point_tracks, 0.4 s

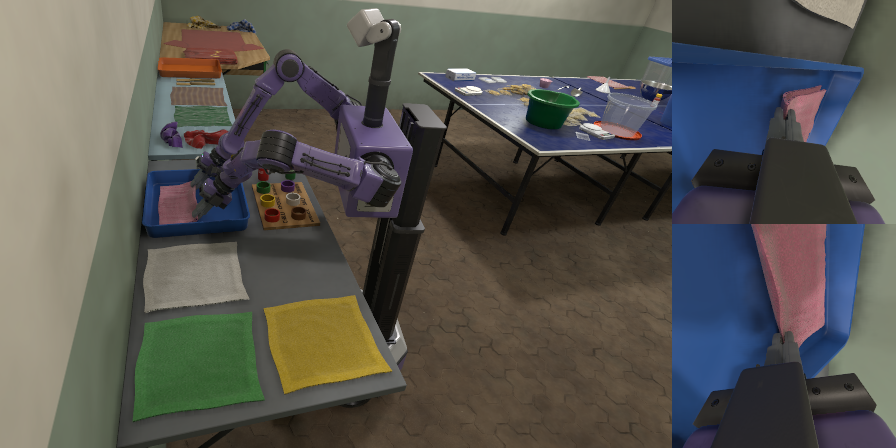R -518 -146 1546, -70 68 24, -65 -46 -60, 4. L -460 -33 1394, -70 68 24, -65 -47 -60, 4. Base. Camera 1632, 11 -82 -57
0: (214.8, 160.0, 1.518)
1: (197.1, 184.9, 1.554)
2: (191.5, 181.5, 1.539)
10: (219.3, 187.9, 1.365)
11: (193.2, 211.3, 1.387)
12: (199.4, 214.8, 1.401)
base: (0.000, 0.000, 0.000)

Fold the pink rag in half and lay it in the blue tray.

0: (215.3, 160.0, 1.519)
1: (197.4, 184.7, 1.554)
2: (192.1, 181.5, 1.540)
10: (220.0, 188.0, 1.366)
11: (194.5, 211.7, 1.388)
12: (199.6, 214.6, 1.400)
